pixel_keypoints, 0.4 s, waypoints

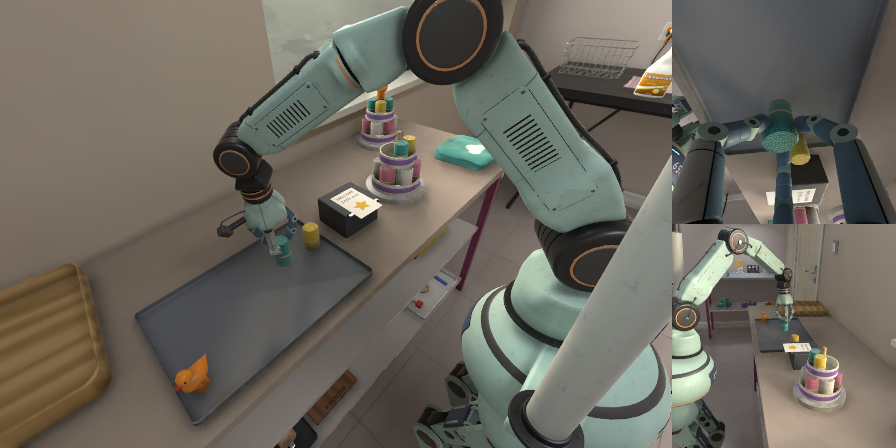R -136 43 699, 10 67 74, -21 -71 67, 35, tips 0 -27 146, 18 10 146, -25 14 146. Base. Camera 595, -5 -77 -64

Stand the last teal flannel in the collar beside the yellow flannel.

R465393569475464565475447550t500507498i489494495m510495497
